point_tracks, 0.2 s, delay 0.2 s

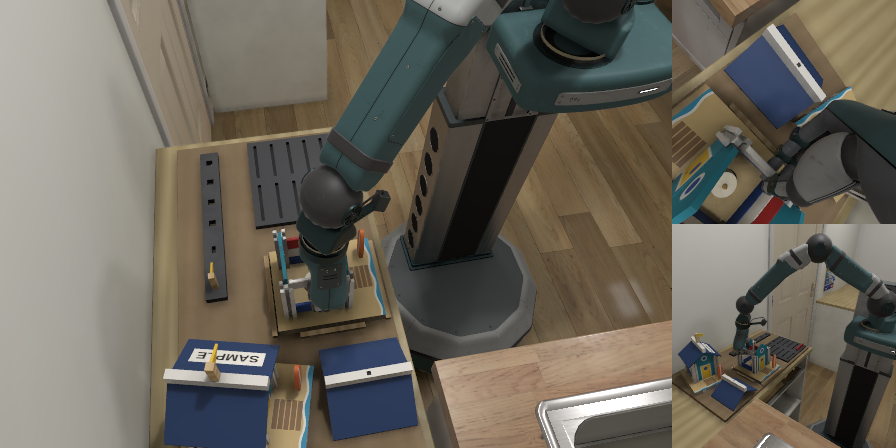R -27 88 817, -24 5 97, 13 99 -2, 4, tips 15 36 125, 21 55 126, 4 55 126. Base. Camera 1741, 1 -56 -83
0: (336.4, 283.9, 0.701)
1: (316.7, 271.2, 0.817)
2: (318.6, 286.5, 0.817)
3: (0.015, 0.036, 0.125)
4: (0.021, 0.055, 0.126)
5: (0.004, 0.055, 0.126)
base: (0.000, 0.000, 0.000)

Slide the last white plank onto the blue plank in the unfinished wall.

0: (335.4, 283.2, 0.709)
1: (316.3, 271.9, 0.825)
2: (317.9, 284.5, 0.825)
3: (0.015, 0.040, 0.124)
4: (0.021, 0.053, 0.125)
5: (0.004, 0.054, 0.126)
